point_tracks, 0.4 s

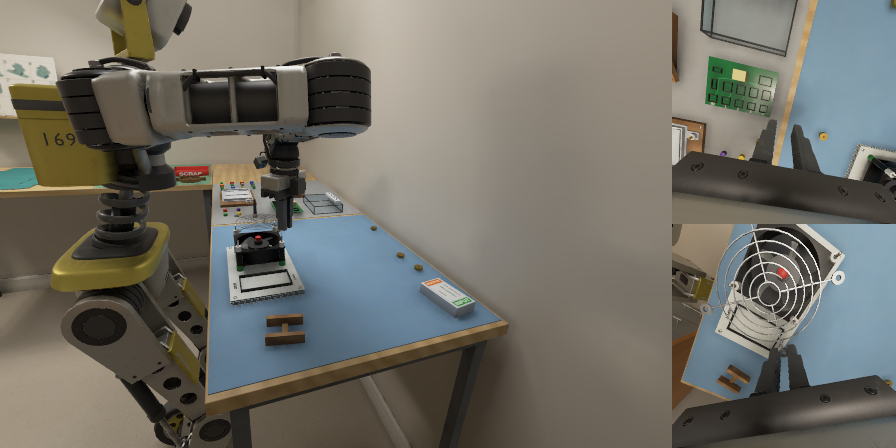R -120 -1 713, -5 94 35, 43 -29 85, 12. L -190 -162 1088, 9 91 41, 34 35 -87, 22. Base. Camera 399, 5 -93 -36
0: (283.5, 172.0, 0.671)
1: (280.1, 224.7, 0.699)
2: (287.9, 220.8, 0.726)
10: (276.3, 144.0, 1.039)
11: (283.1, 179.2, 1.070)
12: (280.9, 176.6, 1.106)
base: (0.000, 0.000, 0.000)

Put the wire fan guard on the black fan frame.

0: (280.7, 176.7, 0.706)
1: (279.3, 225.9, 0.741)
2: (283.8, 223.4, 0.758)
10: (276.3, 144.0, 1.039)
11: (283.1, 179.2, 1.069)
12: (280.9, 176.6, 1.105)
